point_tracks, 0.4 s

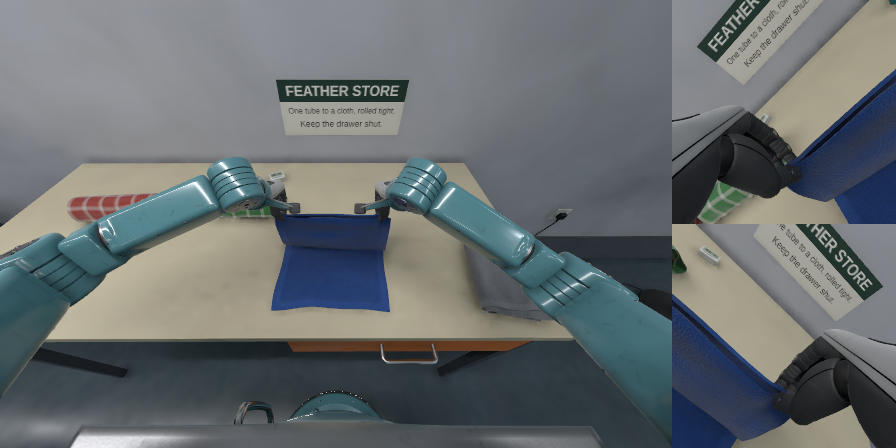R 111 -20 569, 0 62 78, 1 -78 62, 0, tips 11 42 122, 18 57 125, 4 57 125. L -141 -20 569, -1 62 78, 0 78 -62, 0, tips 18 -42 123, 22 -57 126, 4 -54 124. Base. Head 0 49. Camera 1371, 0 -66 -75
0: (387.6, 178.6, 0.474)
1: (379.4, 218.3, 0.562)
2: (378.4, 212.3, 0.575)
3: (0.011, 0.042, 0.122)
4: (0.018, 0.057, 0.125)
5: (0.004, 0.057, 0.125)
10: (268.8, 178.1, 0.475)
11: (278.7, 218.0, 0.563)
12: (279.9, 212.0, 0.575)
13: (0.018, -0.042, 0.123)
14: (0.022, -0.057, 0.126)
15: (0.004, -0.054, 0.124)
base: (0.000, 0.000, 0.000)
head: (0.002, 0.851)

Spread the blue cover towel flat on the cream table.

0: (387.6, 178.3, 0.476)
1: (379.4, 218.0, 0.563)
2: (378.5, 212.0, 0.576)
3: (0.019, 0.068, 0.110)
4: (0.020, 0.038, 0.116)
5: (0.005, 0.048, 0.120)
10: (268.8, 177.9, 0.476)
11: (278.7, 217.8, 0.564)
12: (279.9, 211.9, 0.576)
13: (0.019, -0.070, 0.109)
14: (0.020, -0.036, 0.116)
15: (0.005, -0.048, 0.120)
base: (0.002, 0.000, 0.000)
